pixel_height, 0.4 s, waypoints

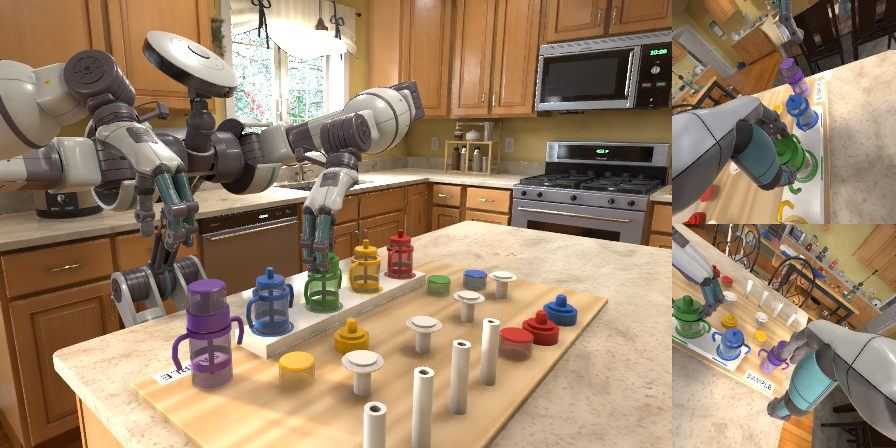R -268 154 677, 0 100 0, 74 0 -67, 80, tips 22 8 153, 34 108 154, 9 108 155. L -25 238 818, 1 100 -1, 22 1 98, 49, tips 20 -23 153, 34 -92 154, 9 -92 154. Base. Camera 373, 0 21 98, 100 0 0

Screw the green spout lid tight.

R162230219500500500501t500500500i500500500m500500500 L324260127501561501487t504465491i498519496m500517495 B500500500
